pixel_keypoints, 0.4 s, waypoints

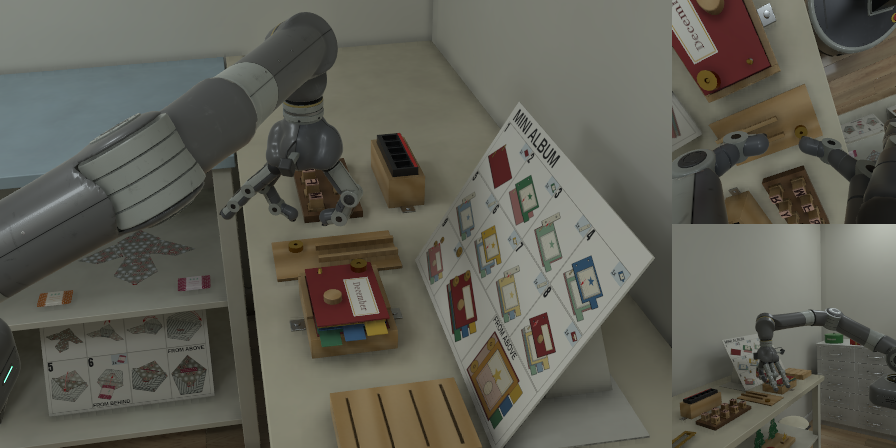R -42 -7 1301, 3 86 51, -95 -13 27, 36, tips 0 -31 158, 30 125 157, 0 28 161, -30 123 158. Base. Camera 746, -3 -86 -52

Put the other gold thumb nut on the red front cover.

R458388518477485526446492508t500500500i500500500m500500500r500502498 B500500500
